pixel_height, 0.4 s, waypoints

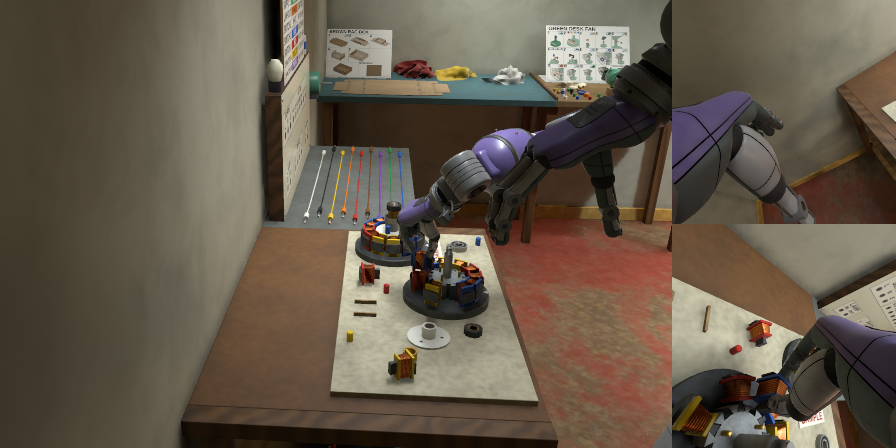R 175 578 1220, 19 95 25, -82 1 58, 12, tips 15 28 124, 16 65 125, 7 45 63, -10 43 56. L 225 269 628, 0 100 0, 100 0 0, 96, tips 15 12 123, 21 -106 124, 4 -106 125, -13 -107 122. Base. Camera 684, 0 39 92, 100 -1 0

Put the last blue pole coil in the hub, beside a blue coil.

R420251102500500500488t501506499i500494499m500500501r500500501 L554225415 B500500500
